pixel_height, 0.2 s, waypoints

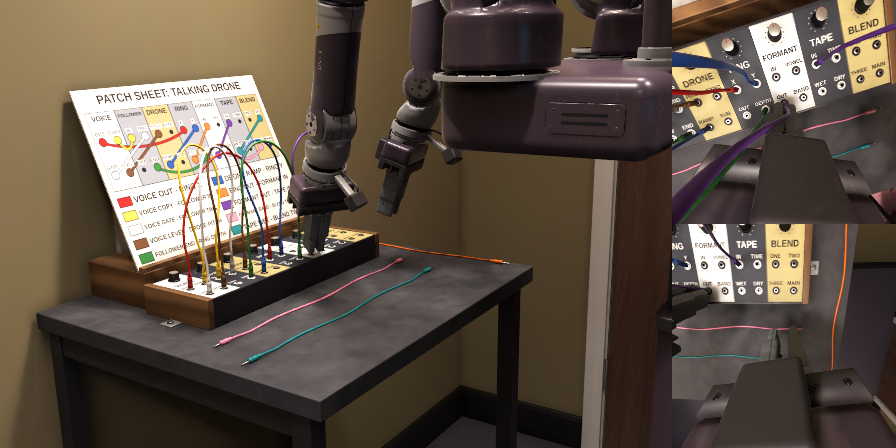R 83 300 1350, -28 95 14, 44 0 90, 15. L -48 339 1267, -16 93 33, 90 0 44, 6. Base. Camera 409, -1 24 97, 100 3 0

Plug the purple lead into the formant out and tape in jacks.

R387206109 L313248058499500499494
